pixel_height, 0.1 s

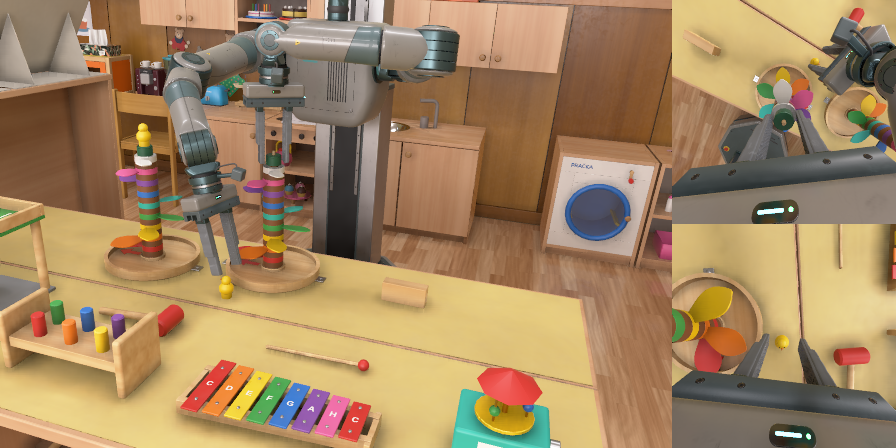R -217 557 1138, 22 97 -13, -49 0 -87, 54. L -127 349 1278, 0 100 0, -95 0 -32, 44. Base. Camera 639, 2 37 93, 100 -4 0

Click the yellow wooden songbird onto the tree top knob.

R225263083 L273156291500427500500 B500500500
